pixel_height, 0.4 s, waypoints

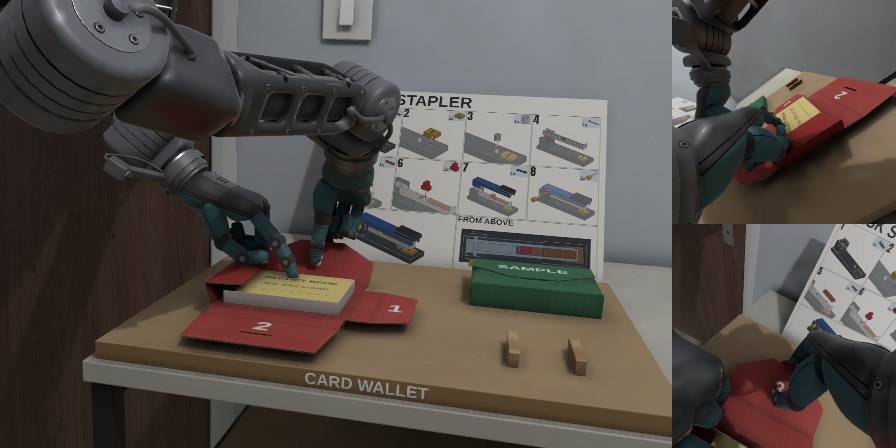R -13 219 861, -23 97 -9, 19 14 97, 16, tips 15 25 125, 15 68 126, 6 44 74, -10 41 66. L -99 238 797, 23 97 -8, -94 24 22, 0, tips 33 -79 95, 29 -110 121, 5 -40 63, -10 -38 59. Base. Camera 276, 1 21 98, 100 -4 0

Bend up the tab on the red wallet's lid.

R320236073505501499499t500500499i501500499m500500500r500500500 L244283027503499505500t500501500i497520505m500500500r500500500 B500500500
